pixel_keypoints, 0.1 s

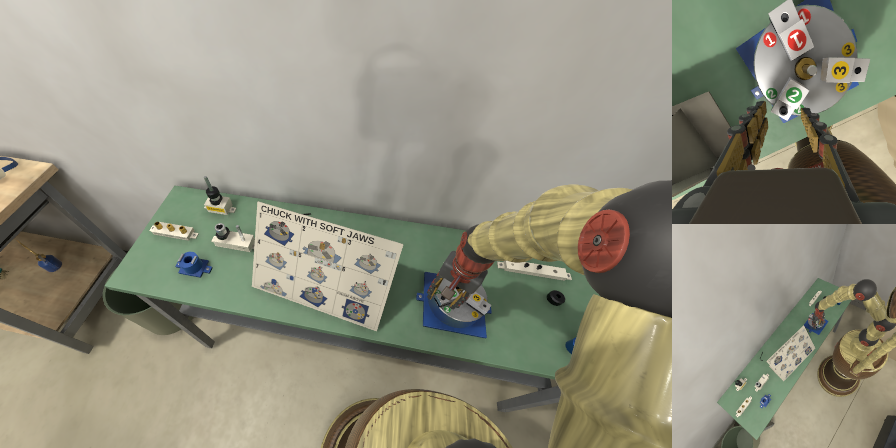R 303 203 846, 0 59 81, 78 50 -37, 51. Base. Camera 922, 0 -59 -81

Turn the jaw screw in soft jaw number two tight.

R620578501601602492611612509 B500500500
